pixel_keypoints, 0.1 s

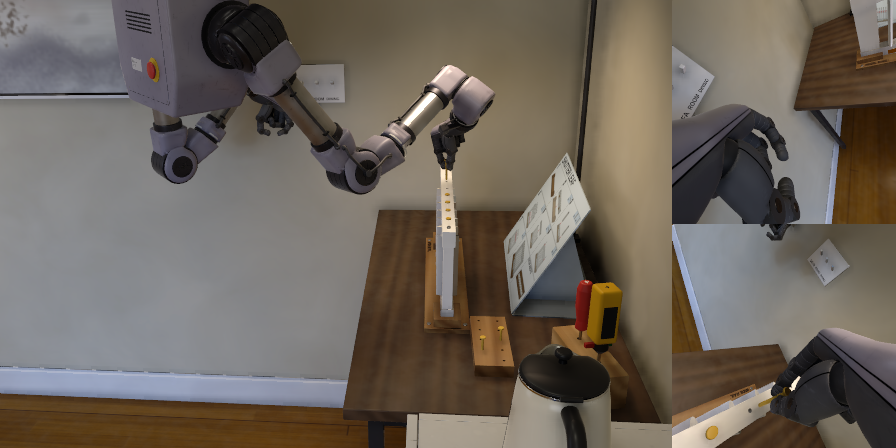R 269 -145 1824, 16 84 52, -48 -39 78, 0, tips 15 39 125, 21 53 126, 5 44 65, -12 42 58, -28 40 52. L -173 -242 2076, -10 93 34, -81 13 -58, 9, tips 15 -29 108, 22 -63 109, 5 -43 74, -11 -40 66, -27 -37 60. Base. Camera 853, -3 -93 -37

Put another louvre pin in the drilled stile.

R605342500t502508498i499492497m500500500r500500500l500500500 L440303500431368499442367501t500500500i500500500m500500499r500500499l500500499 B500500500
